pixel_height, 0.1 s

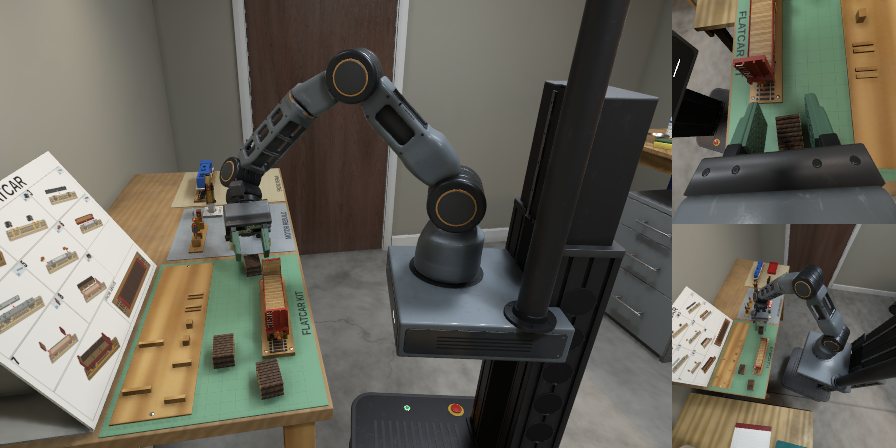R -167 421 772, 23 61 -76, -96 0 -29, 46. Base. Camera 477, 1 42 91, 100 -1 0

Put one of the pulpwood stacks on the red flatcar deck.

R252253049500500500500
